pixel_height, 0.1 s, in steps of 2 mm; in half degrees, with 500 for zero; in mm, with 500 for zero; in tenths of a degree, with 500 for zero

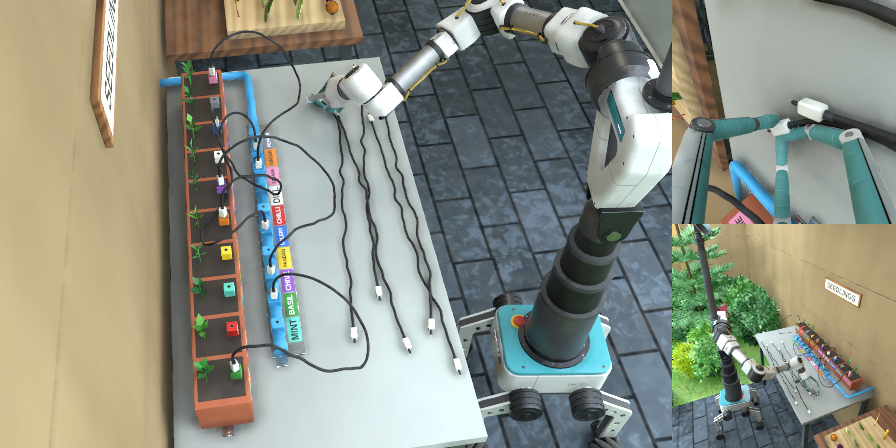R -49 1485 1624, -38 72 58, -27 51 -82, 11, tips 0 -13 198, -8 7 193, -12 4 198. Base. Camera 2294, 0 78 62, 100 0 0

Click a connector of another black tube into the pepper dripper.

R318097407507491497534t500533485i480477484m542479477 B500500500
